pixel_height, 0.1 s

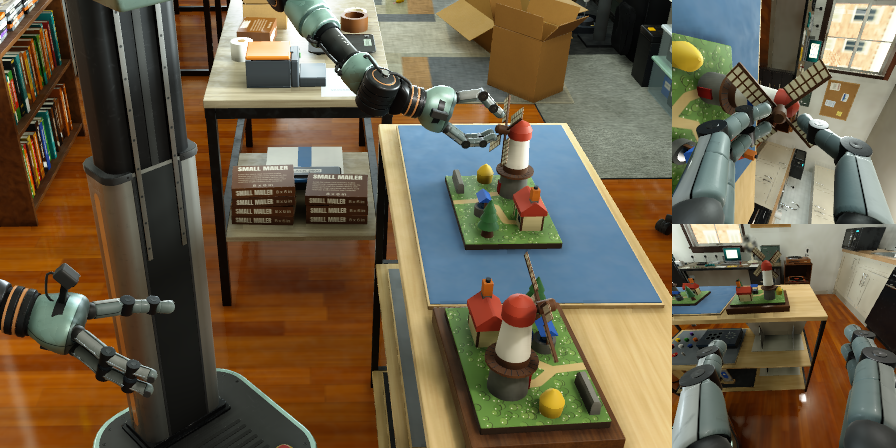R -226 672 788, 96 29 0, 1 -3 -100, 126, tips 0 -75 146, 12 74 147, -12 74 147. L 303 683 1442, 95 30 4, 29 -95 8, 28, tips 0 23 146, 12 -22 147, -12 -22 147. Base. Camera 862, 0 53 85, 100 0 0

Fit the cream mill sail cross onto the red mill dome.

R152340190i500500500m500500500 L475111203500500500499t500500500i500500500m500500500 B500500500
